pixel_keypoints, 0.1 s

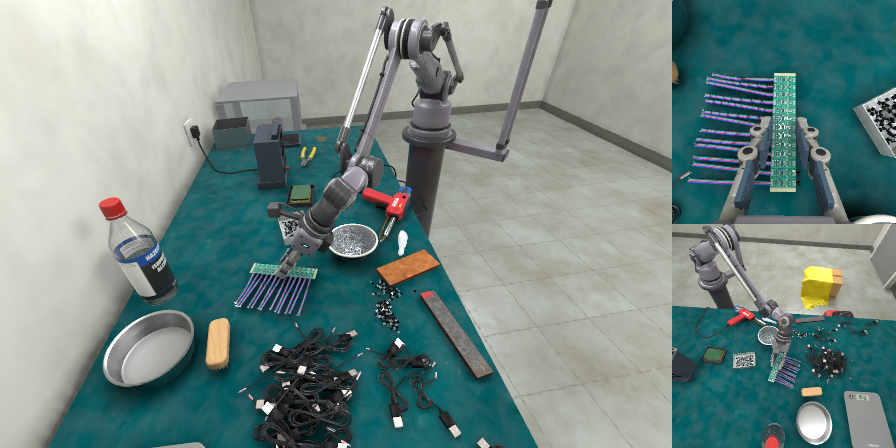R -115 93 704, -52 62 59, 17 -60 78, 29. Camera 1282, -4 -79 -61

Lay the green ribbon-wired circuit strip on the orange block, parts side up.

R472500480445559485450540479
